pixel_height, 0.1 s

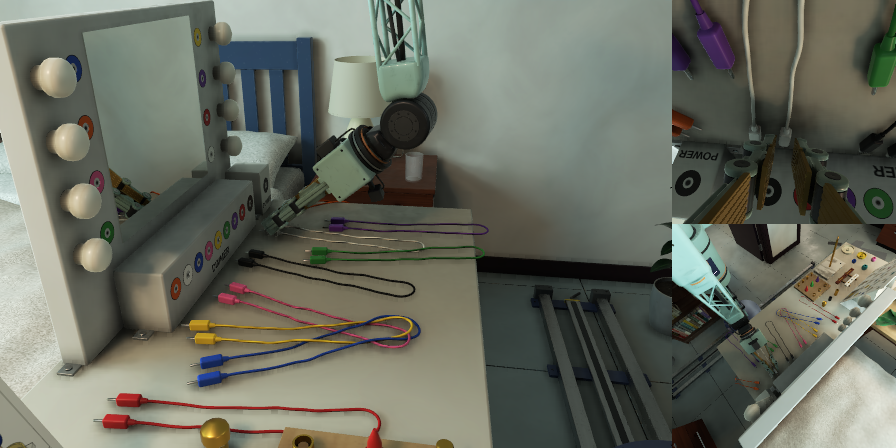R -126 443 1020, -73 64 25, -32 0 -95, 21. Camera 479, -1 41 91, 100 2 0

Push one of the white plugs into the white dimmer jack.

R277221030500500500500
